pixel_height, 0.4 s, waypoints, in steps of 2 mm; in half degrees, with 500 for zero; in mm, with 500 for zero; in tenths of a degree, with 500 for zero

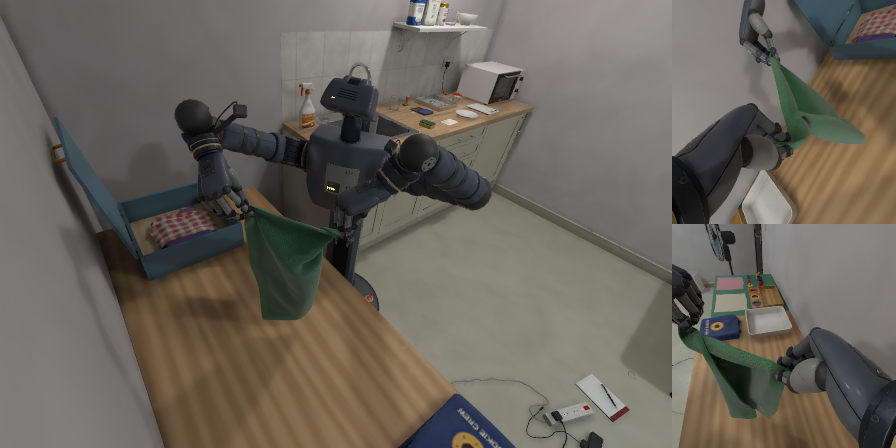R -159 426 561, 50 87 4, 7 0 -100, 0, tips 14 42 124, 22 52 126, 3 50 125, -13 47 121, -27 49 110. L 65 443 538, -5 99 -9, 99 6 14, 0, tips 16 -44 123, 22 -53 127, 3 -45 125, -13 -47 122, -28 -49 109. Base. Camera 1690, 5 62 78, 100 -9 0

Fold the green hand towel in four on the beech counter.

R248202643499504503501t507542473i496474486m502489493r500501500l500501500 L343245606519494501500t506461475i496529485m502510492r500500500l500500500 B500500500
